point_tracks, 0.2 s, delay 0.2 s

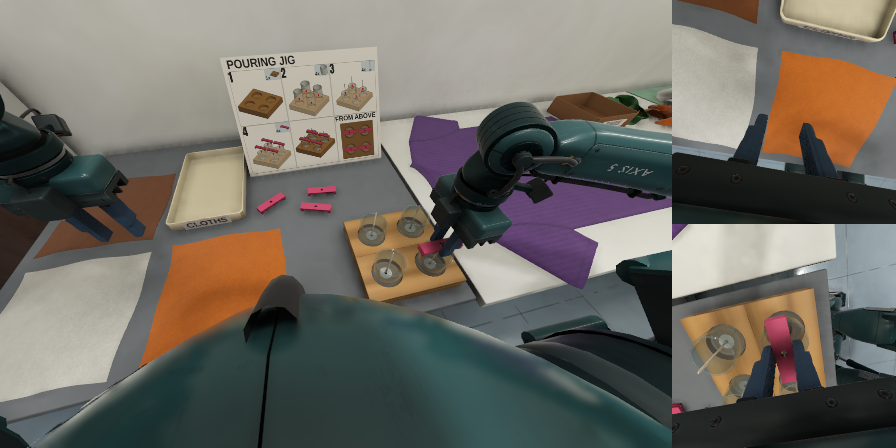R 195 36 413, -1 62 78, 24 76 -61, 22. L -345 10 356, 0 62 78, 98 -15 13, 39. Base. Head -12 52. Camera 448, 0 -62 -78
0: (472.7, 195.7, 0.319)
1: (435.2, 233.7, 0.426)
2: (447.1, 252.0, 0.400)
10: (40.8, 168.1, 0.262)
11: (138.5, 226.6, 0.360)
12: (97.5, 232.4, 0.352)
base: (0.000, 0.000, 0.000)
head: (-0.201, 0.900)

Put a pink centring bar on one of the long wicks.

0: (470.8, 200.3, 0.325)
1: (435.1, 237.8, 0.430)
2: (445.2, 253.5, 0.408)
head: (-0.199, 0.899)
